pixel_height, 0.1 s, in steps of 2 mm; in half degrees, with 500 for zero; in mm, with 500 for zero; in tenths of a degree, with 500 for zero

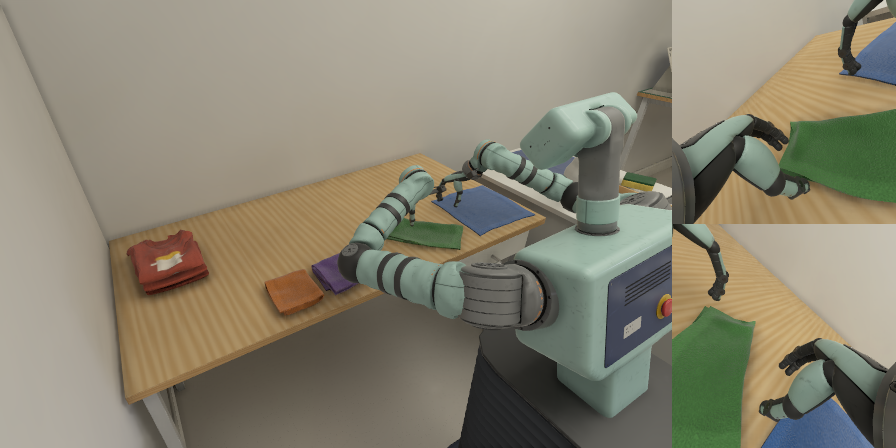R 340 653 1113, -12 98 -17, -65 5 76, 48, tips 12 9 105, 18 70 105, 3 70 105. L 190 652 1020, 14 99 5, 39 -1 -92, 52, tips 12 -7 105, 18 -71 105, 3 -72 105. Base. Camera 1523, -2 55 84, 100 4 0

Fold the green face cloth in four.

R445199435504488504500t500500500i500500500m500500500 L406219435504489497501t500500500i500500500m500500500 B500500500
